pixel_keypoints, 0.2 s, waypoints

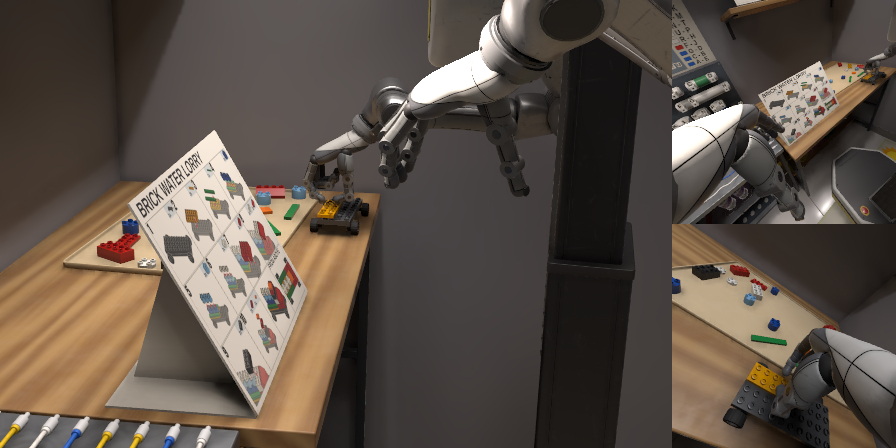R -12 -44 1903, -4 97 24, -98 -8 18, 6, tips 17 34 122, 18 67 124, 7 47 80, -11 43 71. L 123 -51 957, 13 81 57, 90 14 -42, 104, tips 9 10 133, 25 -112 135, 6 -113 135, -11 -113 131. Base. Camera 578, 2 -95 -30

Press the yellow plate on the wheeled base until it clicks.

R494377499497466501487466500t501505500i501495500m500500500r500500500 L615258500i500500500
